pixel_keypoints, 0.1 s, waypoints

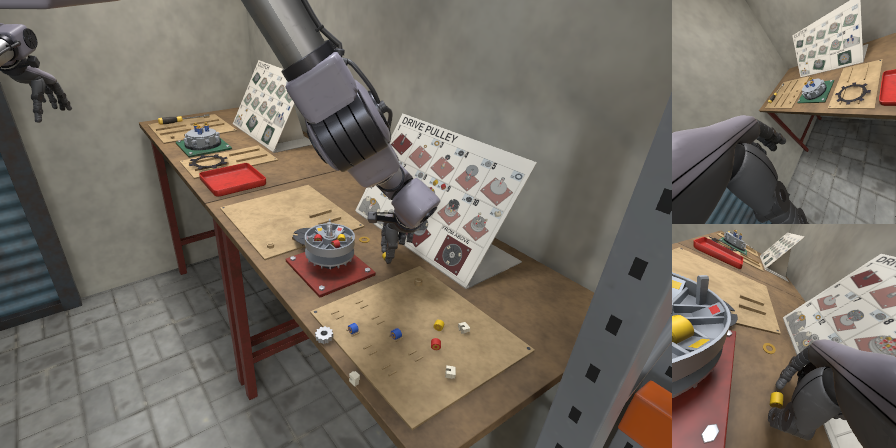R 125 69 1040, -10 85 52, 1 -52 86, 13, tips 16 27 124, 22 66 125, 5 44 74, -11 40 66, -27 38 60. L -777 -307 1191, 0 87 50, -6 50 -86, 96, tips 15 12 123, 26 -105 124, 5 -106 125, -16 -106 122, -40 -102 103. Base. Camera 594, 0 -87 -50

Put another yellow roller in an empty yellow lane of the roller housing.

R560477500551547503551538497t500505500i500495500m500500500r500500500l500500500 L203263500 B500500500
